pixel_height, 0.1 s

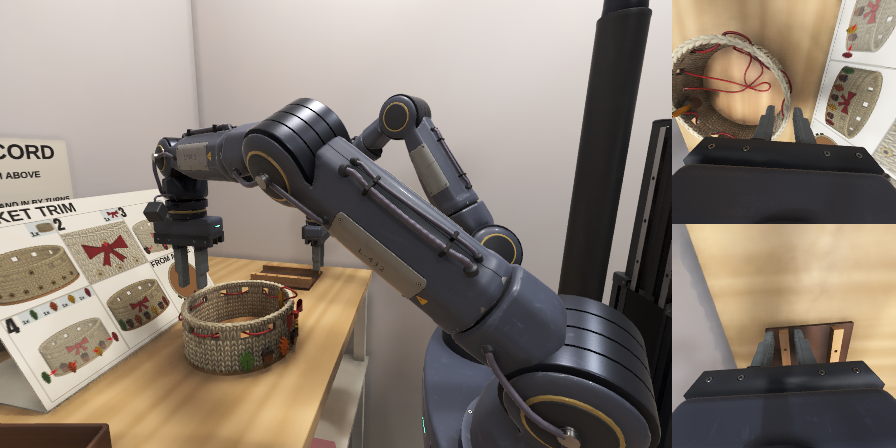R -49 309 937, 1 100 0, -22 0 -98, 29. L -263 228 588, 0 100 1, -98 -1 21, 26. Base. Camera 347, 0 20 98, 100 -1 0

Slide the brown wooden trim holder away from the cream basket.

R318267028500500500500 L191276143504490499500 B500500500
